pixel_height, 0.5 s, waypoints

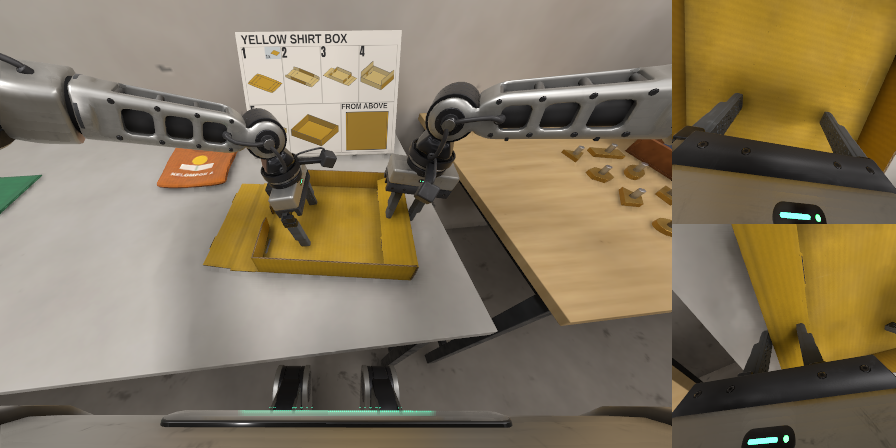R 135 350 310, -12 99 1, -99 -12 6, 35. L -62 385 322, 25 97 -2, -6 0 -100, 109. Base. Head 0 52. Camera 402, 0 78 62, 100 0 0

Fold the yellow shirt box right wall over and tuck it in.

R399217036499500490490 L308221007500500500500 B500500500 E500500
